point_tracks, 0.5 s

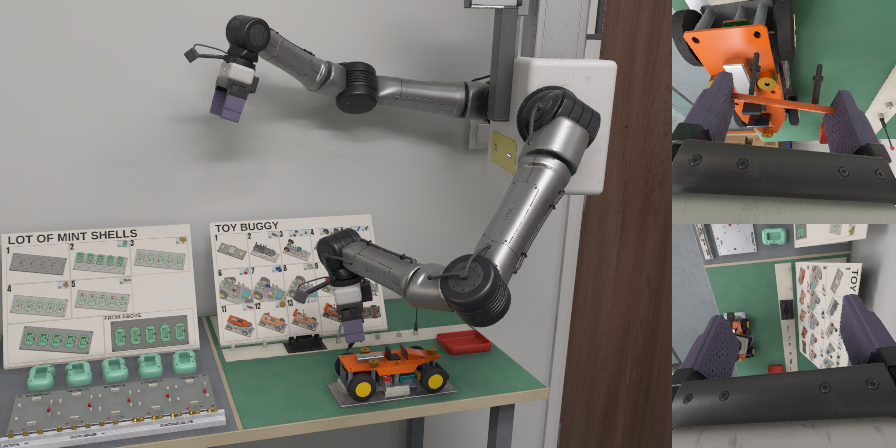R -239 -240 1547, -30 94 13, -37 -24 90, 94. L 39 216 1511, 17 95 25, 2 -26 97, 83. Base. Camera 1496, 2 -97 -25
0: (239.9, 57.0, 1.532)
1: (230.3, 114.1, 1.496)
2: (217.8, 108.7, 1.599)
10: (344.0, 272.6, 1.481)
11: (353.5, 316.7, 1.561)
12: (353.9, 336.1, 1.462)
base: (0.000, 0.000, 0.000)

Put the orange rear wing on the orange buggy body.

0: (239.7, 56.8, 1.532)
1: (230.1, 114.0, 1.496)
2: (217.6, 108.6, 1.598)
10: (304.9, 296.3, 1.414)
11: (337.0, 326.8, 1.500)
12: (349.1, 344.8, 1.413)
